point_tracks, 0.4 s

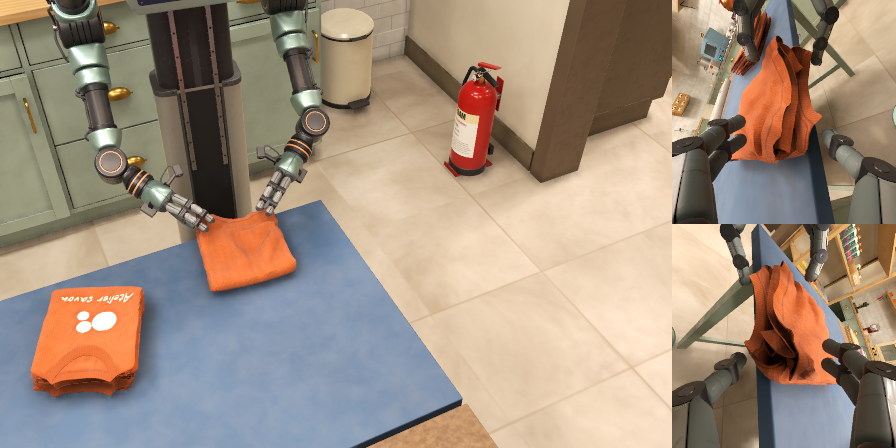R -286 6 1654, 83 55 6, 20 -19 -96, 83, tips 0 -51 146, 12 50 147, -12 50 147. L -162 -27 1690, -46 85 -27, -20 19 96, 83, tips 0 51 146, 12 -50 147, -12 -50 147. Base. Camera 1162, 1 -73 -68
0: (156.3, 194.7, 1.647)
1: (202.3, 229.9, 1.704)
2: (203.9, 221.0, 1.605)
3: (0.000, -0.051, 0.146)
4: (0.012, 0.050, 0.147)
5: (-0.012, 0.050, 0.147)
10: (287.8, 166.0, 1.722)
11: (259.5, 215.6, 1.740)
12: (264.6, 205.9, 1.641)
13: (0.000, 0.051, 0.146)
14: (0.012, -0.050, 0.147)
15: (-0.012, -0.050, 0.147)
base: (0.000, 0.000, 0.000)

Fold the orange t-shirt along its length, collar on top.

0: (156.7, 196.4, 1.645)
1: (202.7, 231.6, 1.702)
2: (204.3, 222.8, 1.603)
10: (288.3, 167.3, 1.720)
11: (260.0, 216.9, 1.738)
12: (265.2, 207.3, 1.639)
